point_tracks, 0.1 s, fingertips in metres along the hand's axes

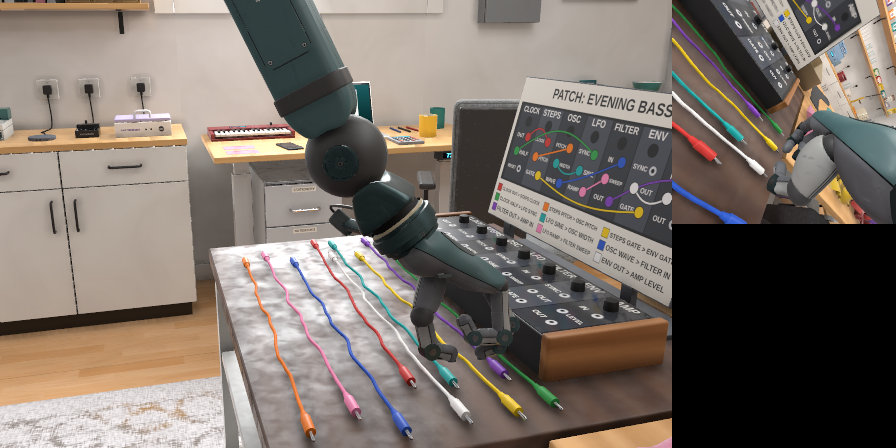R 129 138 652, 5 100 2, 98 -5 17, 8, tips 18 31 106, 18 63 108, 6 43 74. Camera 1188, -1 -96 -28
0: (461.2, 241.5, 0.649)
1: (452.9, 365.1, 0.649)
2: (479.9, 362.7, 0.654)
3 thumb: (0.018, 0.031, 0.106)
4 index: (0.018, 0.063, 0.108)
5 middle: (0.006, 0.043, 0.074)

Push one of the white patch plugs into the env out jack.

0: (463.9, 257.0, 0.645)
1: (455.1, 381.3, 0.646)
2: (482.5, 378.9, 0.650)
4 index: (0.018, 0.064, 0.108)
5 middle: (0.006, 0.044, 0.074)
